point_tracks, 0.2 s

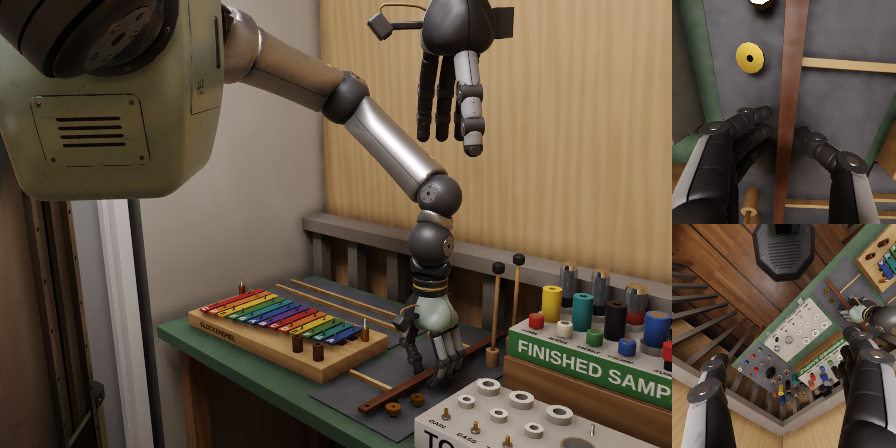R 133 -100 674, 2 97 23, -4 -23 97, 126, tips 0 -75 145, 23 74 147, 0 74 147, -23 74 147. L 164 259 1076, 2 97 23, -68 -16 72, 27, tips 0 23 145, 23 -22 147, 0 -22 147, -23 -22 147. Base. Camera 531, -3 -97 -24
0: (458.0, 19.0, 0.646)
1: (472.4, 139.4, 0.603)
2: (441.5, 127.5, 0.745)
3: (0.000, -0.075, 0.145)
4: (0.023, 0.074, 0.147)
5: (0.000, 0.074, 0.147)
6: (-0.023, 0.074, 0.147)
10: (428.9, 305.9, 1.048)
11: (417.6, 365.5, 1.092)
12: (438.8, 374.2, 1.059)
13: (0.000, 0.023, 0.145)
14: (0.023, -0.022, 0.147)
15: (0.000, -0.022, 0.147)
16: (-0.023, -0.022, 0.147)
base: (0.000, 0.000, 0.000)

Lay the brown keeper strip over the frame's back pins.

0: (457.6, 18.9, 0.646)
1: (472.1, 139.4, 0.603)
2: (441.2, 127.4, 0.745)
10: (428.8, 305.8, 1.047)
11: (419.0, 366.0, 1.090)
12: (437.0, 373.5, 1.061)
13: (0.000, 0.019, 0.145)
14: (0.023, -0.017, 0.147)
15: (0.000, -0.018, 0.147)
16: (-0.023, -0.017, 0.147)
